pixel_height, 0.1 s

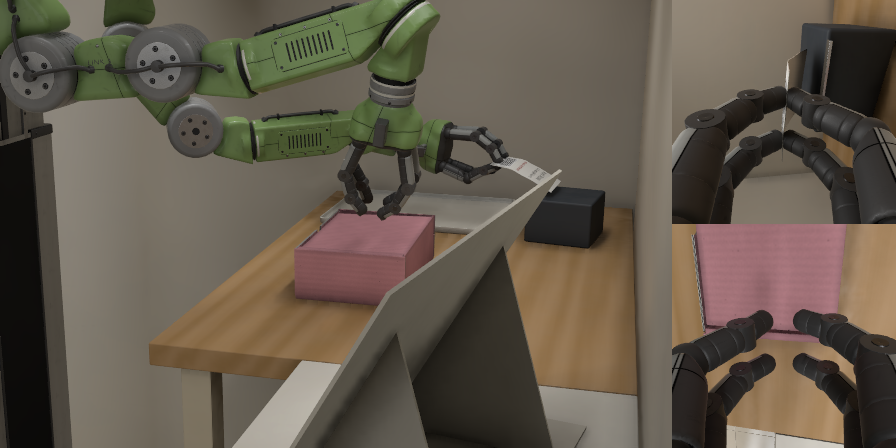R 54 322 1349, -11 97 23, 96 16 -21, 13, tips 18 -15 147, 18 15 147, -18 14 146, -18 -15 147. L 279 340 1741, 90 14 -41, -13 99 6, 0, tips 18 7 146, 18 -4 146, -18 -6 146, -18 5 146. Base. Camera 464, 0 25 97, 100 0 0

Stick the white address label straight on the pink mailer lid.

R374201143500500500500t500499500i500501500m500500500r500500500 L495158126t500488494i500518490m500518491r500483491 B500500500
